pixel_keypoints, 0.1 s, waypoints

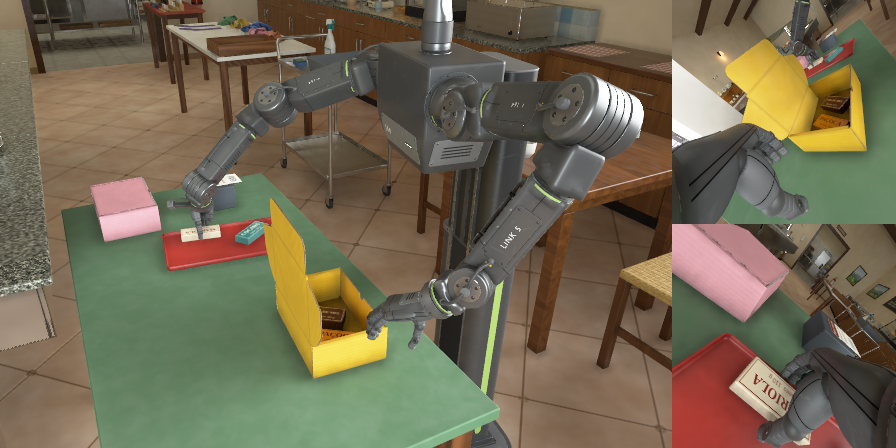R -393 17 1645, 1 89 46, -27 -45 85, 60, tips 13 3 105, 18 75 105, 3 75 105, -10 75 102, -23 75 92. L 105 199 1013, -15 84 51, 90 33 -27, 52, tips 13 -7 105, 18 -72 105, 3 -72 105, -10 -73 102, -23 -75 92. Base. Camera 796, 0 -89 -46

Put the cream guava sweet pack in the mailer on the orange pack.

R359451501365516503363500498t500503500i500496500m500496500r500496500l499497500 L571586500577678499537654501t500499500i500501500m500501500r499501500l500500500 B500500500
